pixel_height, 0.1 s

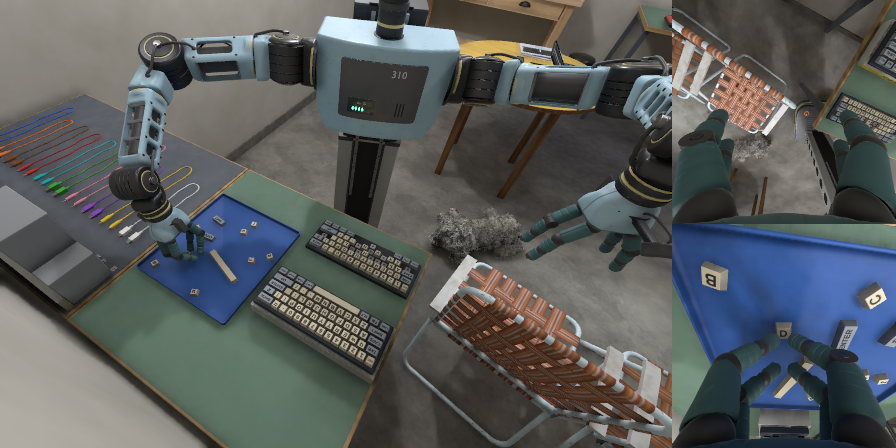R -331 656 434, 24 97 -10, 39 0 92, 7, tips 19 -11 131, 19 12 131, -19 12 131, -19 -11 131. L 414 390 286, 0 100 0, -99 0 13, 112, tips 19 66 131, 19 -66 131, -19 -66 131, -19 66 131. Base. Camera 688, 4 77 64, 100 -6 0

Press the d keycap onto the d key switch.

R190251031500500500493t500504500i500496500m500495500r500505500 L571249298 B500500500
